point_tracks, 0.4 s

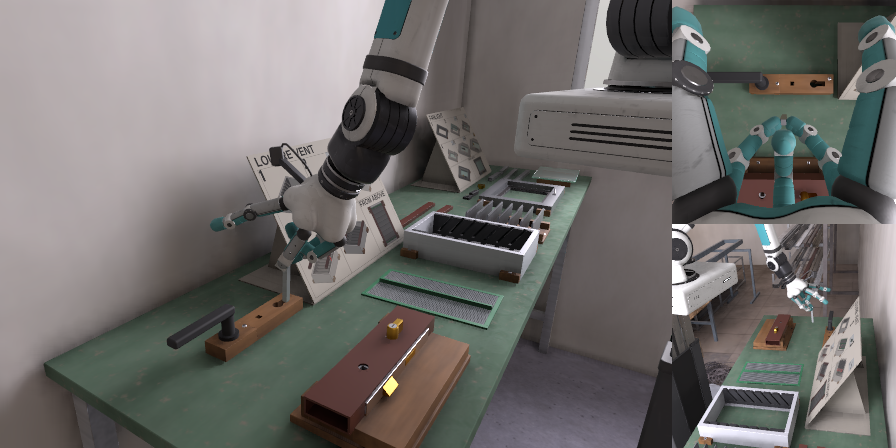R -70 52 676, -48 69 55, 88 39 28, 79, tips 0 -113 134, 103 -33 136, 7 6 142, 12 -17 93, -9 -5 142. Base. Camera 423, 1 -95 -32
0: (325.4, 199.9, 0.611)
1: (255.9, 245.5, 0.662)
2: (317.1, 270.2, 0.690)
3: (0.000, -0.113, 0.134)
4: (0.103, -0.033, 0.136)
5: (0.007, 0.006, 0.142)
6: (0.012, -0.017, 0.093)
7: (-0.009, -0.005, 0.142)
base: (0.000, 0.000, 0.000)

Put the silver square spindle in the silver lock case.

0: (379.9, 215.2, 0.540)
1: (303.0, 267.8, 0.593)
2: (359.9, 290.2, 0.617)
4: (0.103, -0.034, 0.136)
5: (-0.002, -0.001, 0.135)
6: (0.012, -0.017, 0.094)
7: (0.001, 0.002, 0.135)
